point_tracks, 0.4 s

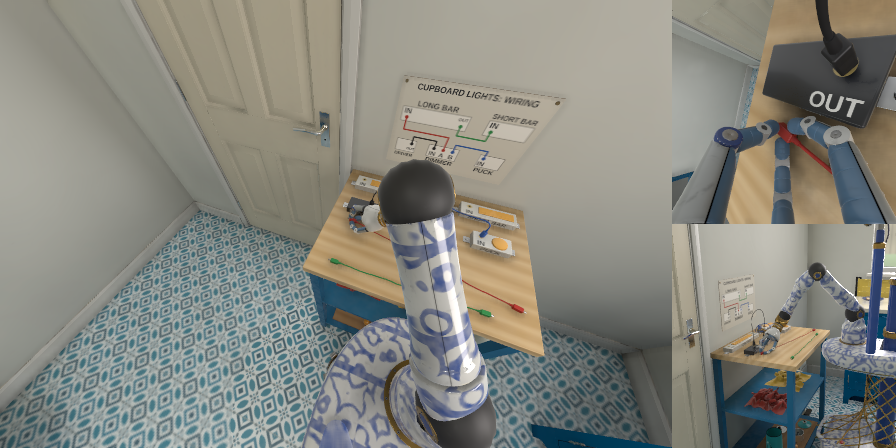R 67 -16 817, -55 2 84, 52 80 31, 14, tips 0 -15 147, 14 5 146, -14 5 146. Base. Camera 661, 0 -60 -80
0: (376.5, 217.0, 0.716)
1: (351.1, 214.8, 0.812)
2: (355.7, 222.2, 0.822)
3: (0.000, -0.015, 0.147)
4: (0.014, 0.005, 0.146)
5: (-0.014, 0.005, 0.146)
base: (0.000, 0.000, 0.000)

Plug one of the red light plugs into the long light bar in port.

0: (376.1, 217.4, 0.720)
1: (351.8, 216.7, 0.817)
2: (354.5, 221.1, 0.823)
3: (0.000, -0.006, 0.144)
4: (0.004, 0.003, 0.143)
5: (-0.004, 0.003, 0.143)
